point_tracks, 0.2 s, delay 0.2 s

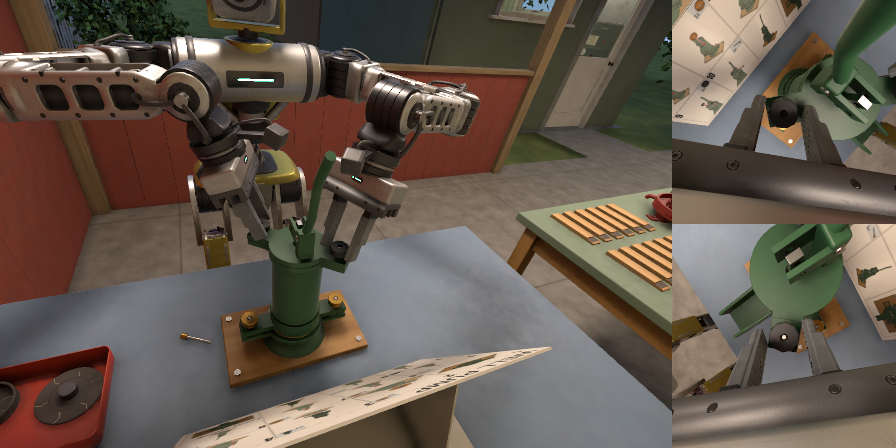R -120 -2 524, 27 76 59, 5 60 -80, 38. L 6 33 500, -34 89 29, -75 -45 48, 38. Base. Camera 570, 11 -80 -58
0: (224.1, 154.4, 0.454)
1: (261.6, 211.2, 0.547)
2: (256.7, 232.9, 0.501)
10: (368.3, 169.9, 0.464)
11: (324.7, 235.6, 0.514)
12: (353.9, 254.1, 0.485)
base: (0.000, 0.000, 0.000)

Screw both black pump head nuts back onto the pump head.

0: (229.8, 166.9, 0.429)
1: (255.1, 219.9, 0.528)
2: (263.4, 225.4, 0.519)
10: (343.4, 163.9, 0.471)
11: (331.9, 244.2, 0.498)
12: (345.1, 244.2, 0.501)
